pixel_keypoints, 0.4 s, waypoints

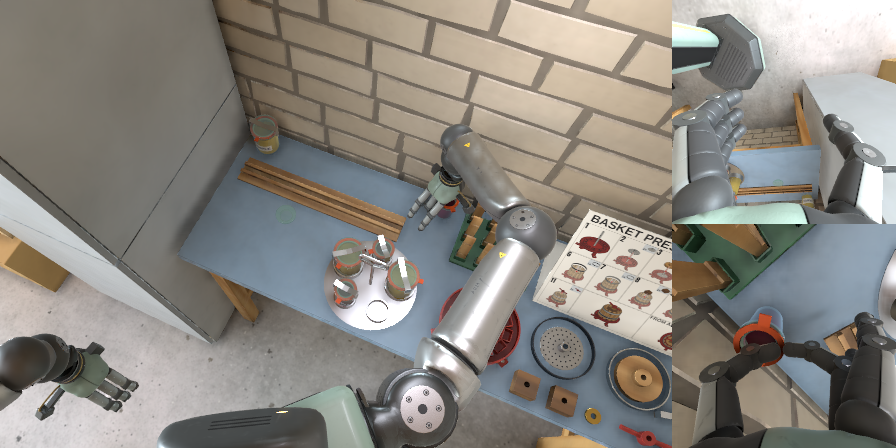R 281 -52 1350, 2 42 91, -82 52 -23, 2, tips 0 -13 129, 23 83 143, 0 7 130, -23 82 143. L -466 312 1014, 1 42 91, -82 -52 25, 94, tips 0 57 145, 23 -54 147, 0 -55 147, -23 -54 147. Base. Camera 1291, -1 -41 -91

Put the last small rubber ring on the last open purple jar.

R611437501607466501599474500t500499500i500500500m500501500r500500500 L242715500252705499289753501t500501500i500500500m500500500r500500500 B500500500
